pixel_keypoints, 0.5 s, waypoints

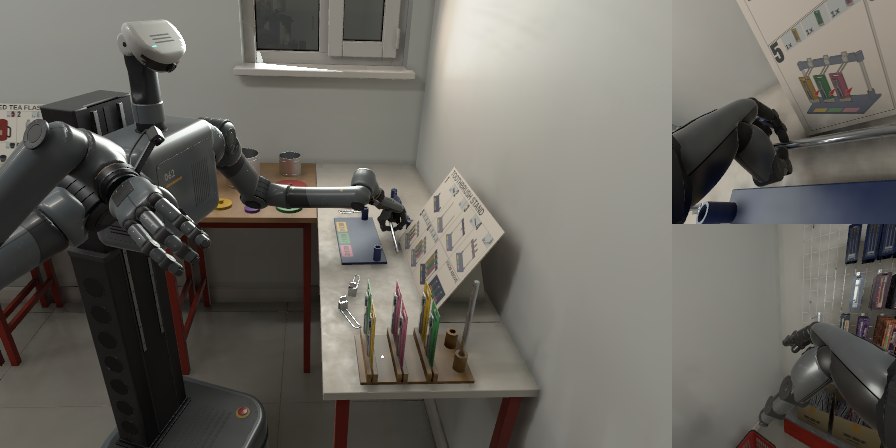R -192 25 647, 73 65 22, 21 9 -97, 96, tips 17 -13 122, 29 106 123, 6 107 125, -18 107 121. L 190 22 1577, 2 87 49, -90 22 -37, 0, tips 16 -35 107, 25 -55 109, 6 -45 63, -14 -43 56. Base. Camera 772, 3 -88 -47

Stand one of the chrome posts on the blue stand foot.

R291439500 L558408456552455470557453469t502494498i500507496m500500500r500500500 B500500500
